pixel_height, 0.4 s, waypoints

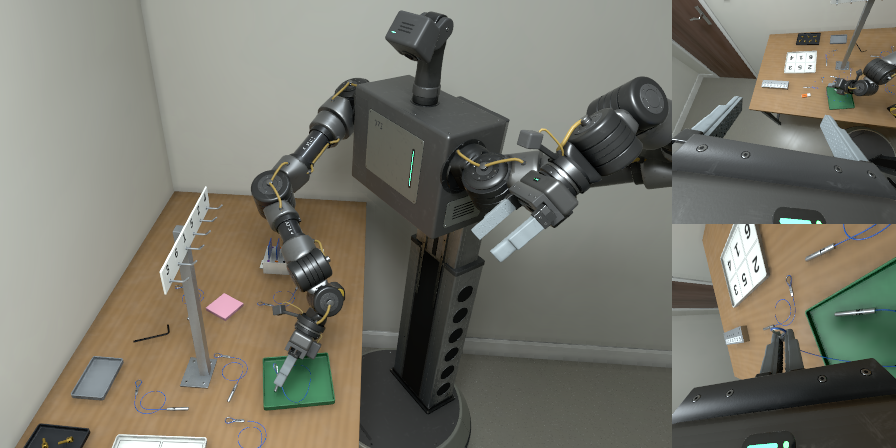R -101 965 766, -46 69 -56, 5 65 76, 5. L 243 454 622, -70 67 -23, 4 36 93, 110. Camera 1063, 1 57 82, 100 -3 0

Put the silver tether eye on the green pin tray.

R283377051488529472495 L489239609500500500500
